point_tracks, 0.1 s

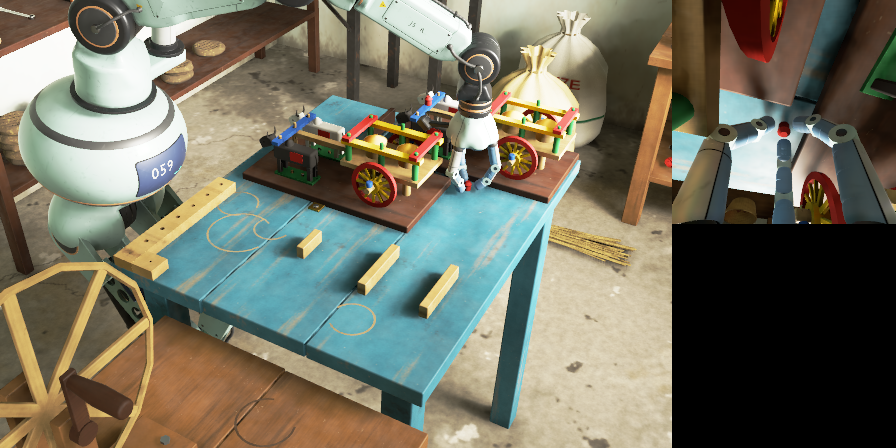R 253 -83 1540, 2 82 58, 72 -41 56, 24, tips 0 -20 147, 17 10 146, -17 10 146. Base. Camera 849, -1 -81 -58
0: (472.0, 124.6, 1.470)
1: (459.5, 184.4, 1.527)
2: (473.9, 175.7, 1.552)
3: (0.000, -0.020, 0.147)
4: (0.017, 0.010, 0.146)
5: (-0.017, 0.010, 0.146)
base: (0.000, 0.000, 0.000)

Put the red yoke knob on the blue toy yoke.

0: (471.9, 124.6, 1.470)
1: (461.0, 183.4, 1.530)
2: (472.3, 176.5, 1.549)
3: (0.000, -0.014, 0.147)
4: (0.013, 0.008, 0.146)
5: (-0.013, 0.008, 0.146)
